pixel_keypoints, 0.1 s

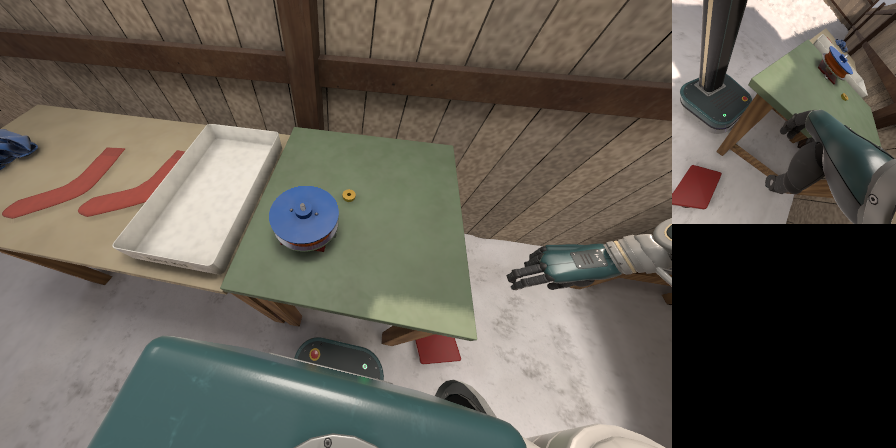R 451 137 509, 1 52 86, -100 -7 5, 68, tips 15 5 124, 24 88 125, 7 89 126, -10 40 66, -22 39 60. Base. Camera 1384, 0 -52 -85

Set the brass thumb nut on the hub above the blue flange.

R745561494t500500500i500500500m500500500r500500500l500500500 B500500500
